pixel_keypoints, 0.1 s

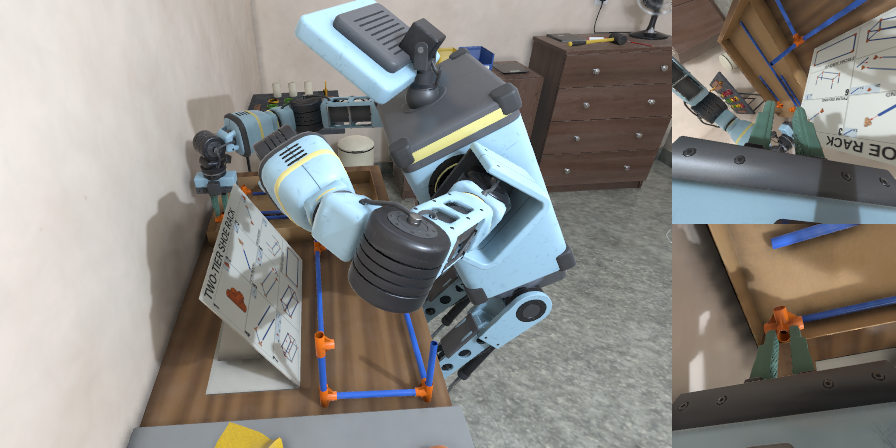R -338 -38 1284, 3 84 54, 100 -4 2, 15. L -89 -76 912, 1 20 98, -68 72 -14, 23. Base. Camera 770, -3 -83 -55

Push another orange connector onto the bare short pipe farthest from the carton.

R376401478379459479387458479 L451418500 B500500500
